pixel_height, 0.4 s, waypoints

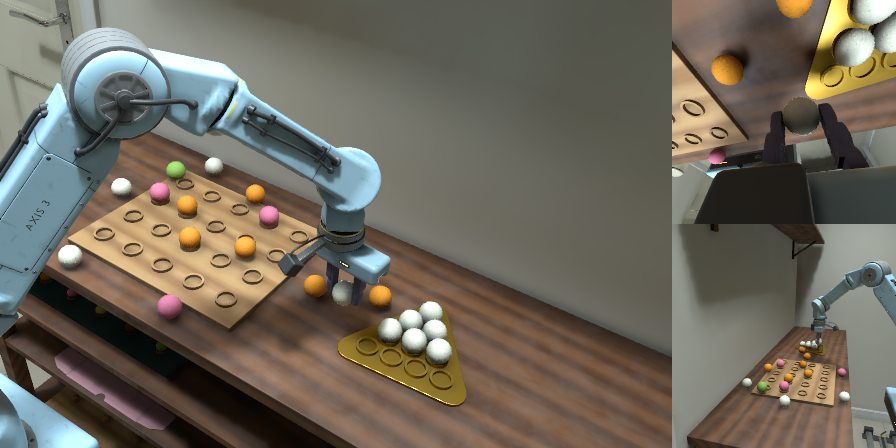R 55 666 745, 0 100 1, 80 0 -60, 35. Base. Camera 758, 5 59 80, 100 -8 0

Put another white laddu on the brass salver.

R397322079500488500497 B500500500
